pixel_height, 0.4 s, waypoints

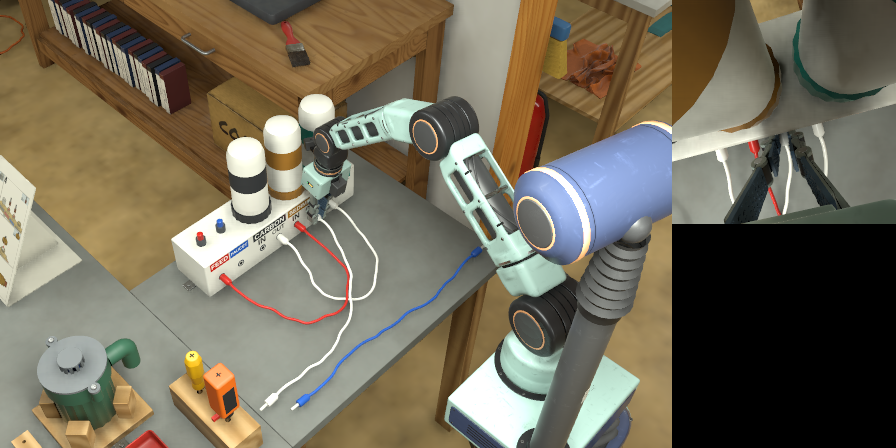R -48 1368 1316, -15 98 15, 71 0 70, 14. Base. Camera 1422, 0 73 68, 100 0 0

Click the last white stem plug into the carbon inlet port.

R317212057500500500522 B500500500
